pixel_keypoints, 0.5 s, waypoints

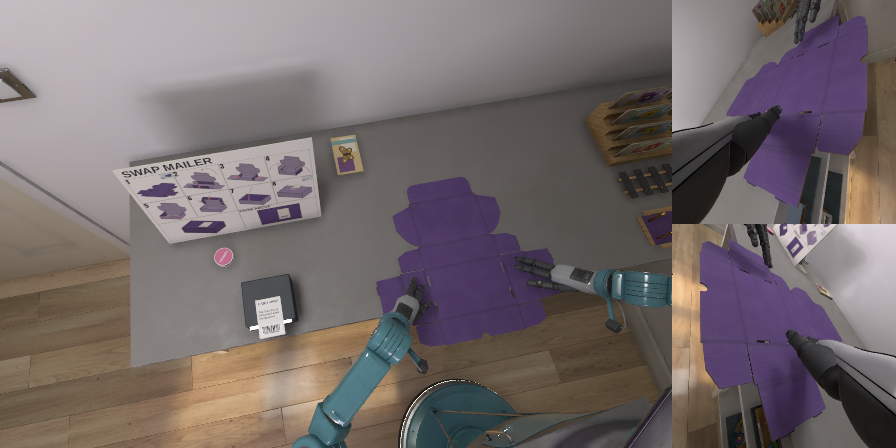R 553 165 998, 7 41 91, -78 -55 30, 30, tips 55 104 75, 27 143 97, 4 153 102. L 160 238 971, -4 43 90, -48 78 -40, 29, tips 55 -104 74, 27 -144 97, 4 -152 104. Base. Camera 1812, 0 -36 -93

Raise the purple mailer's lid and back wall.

R740545523719571528705558520t500500500i500500500m500500500 L574644477557669483571643481t500500500i500500500m500497497 B500500500
